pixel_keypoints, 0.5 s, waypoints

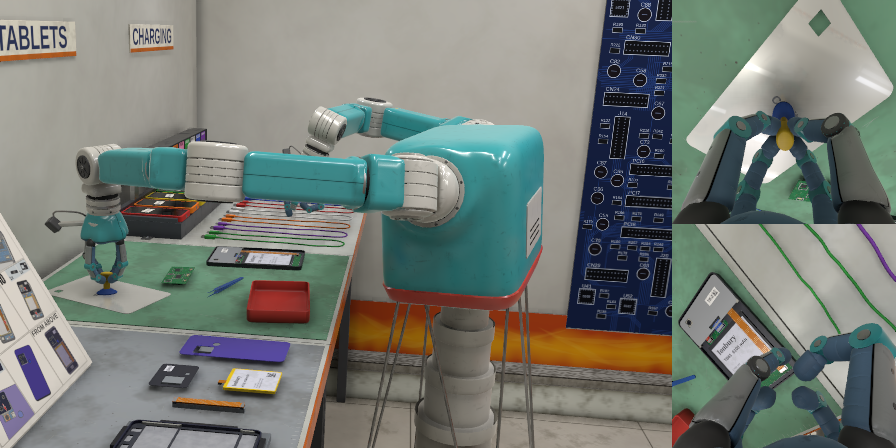R -103 -28 1732, -39 89 24, 92 39 6, 6, tips 0 0 124, 19 0 91, 0 19 91, -19 0 91. L -427 98 1415, -4 96 29, -89 -17 42, 11, tips 0 13 120, 12 0 121, 0 -11 121, -13 0 121. Base. Camera 1303, 4 -97 -25

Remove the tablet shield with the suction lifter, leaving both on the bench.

R474409500450478500458483500t500499501i500500501m500501500r500500501 L270504471267577495276583499t500471476i461502462m499538462r540502455 B500500500
